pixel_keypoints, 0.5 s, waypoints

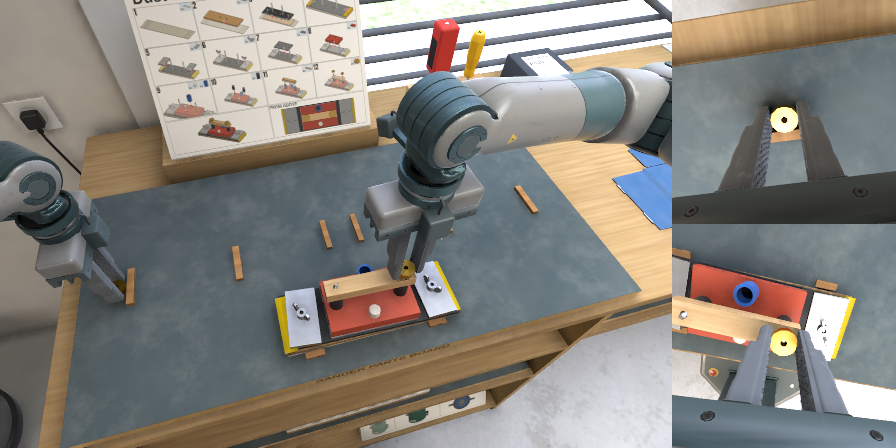R 101 60 588, 0 61 79, 95 -25 20, 25. L -369 104 674, 0 61 79, -26 -76 59, 27. Base. Camera 632, 0 -61 -79

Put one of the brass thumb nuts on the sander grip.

R583484503552547526586575479 L242530500280578495278604505 B500500500
